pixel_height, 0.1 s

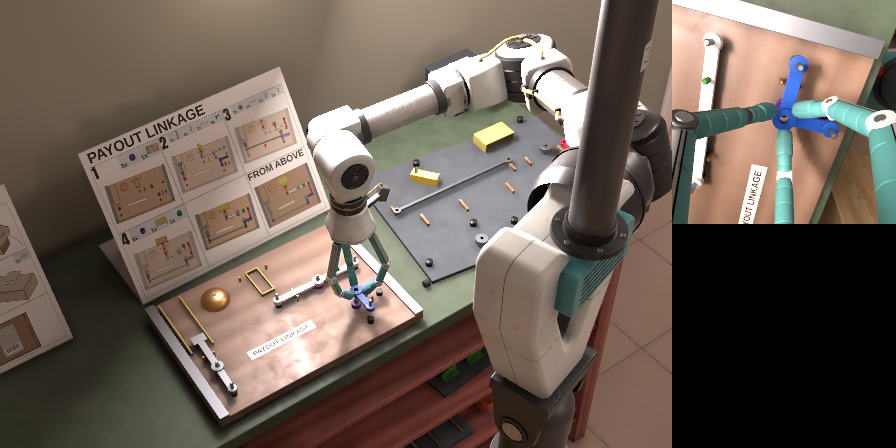R -22 1328 1206, 3 100 1, 29 0 -96, 17, tips 0 -14 200, 13 7 200, -13 8 199. Base. Camera 1395, -3 70 72, 100 4 0

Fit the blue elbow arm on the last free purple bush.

R355290060500500499485t500505499i495497498m506495498
